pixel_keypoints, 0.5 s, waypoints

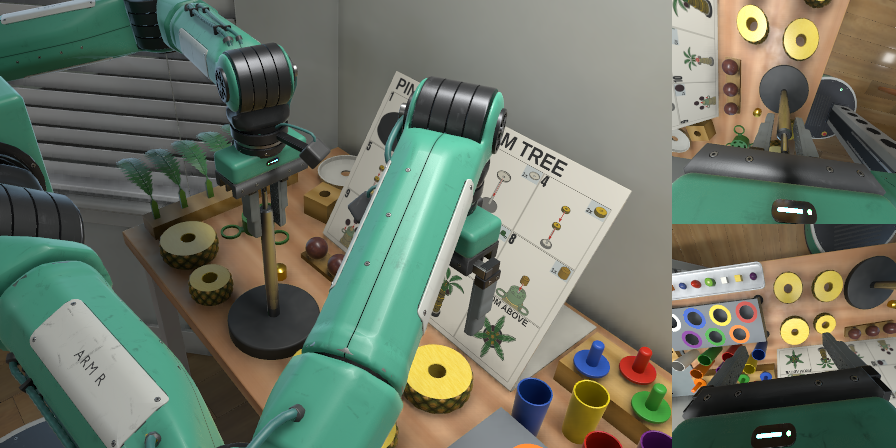R 104 73 694, -1 79 61, -65 -47 60, 110. L -94 -4 861, 0 79 61, -76 39 -51, 29. Camera 727, 0 -79 -61

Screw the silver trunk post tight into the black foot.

R606466500640649500552554500 L424381500428512493432479508
